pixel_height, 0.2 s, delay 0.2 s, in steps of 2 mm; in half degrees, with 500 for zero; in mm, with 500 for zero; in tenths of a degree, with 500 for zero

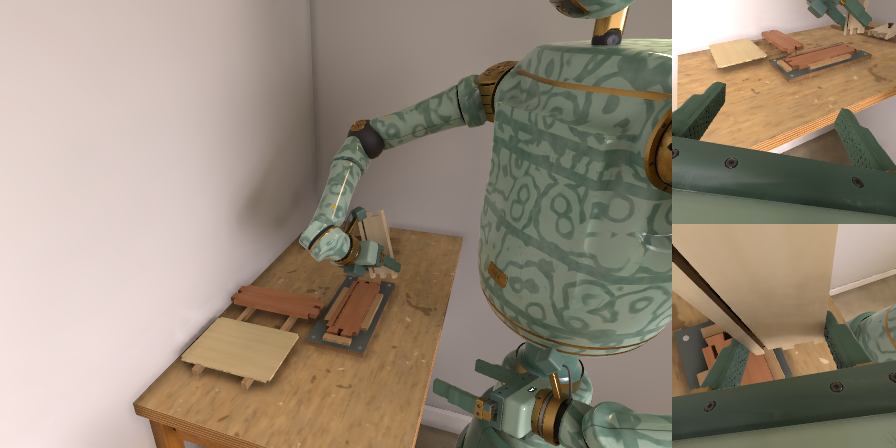R 97 522 887, 63 61 48, 75 -34 -57, 70. L 192 514 529, -67 18 72, 74 26 63, 110. Base. Camera 1477, -1 42 91, 100 2 0

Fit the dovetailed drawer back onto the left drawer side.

R371259472514475506490 L462376481 B500500500
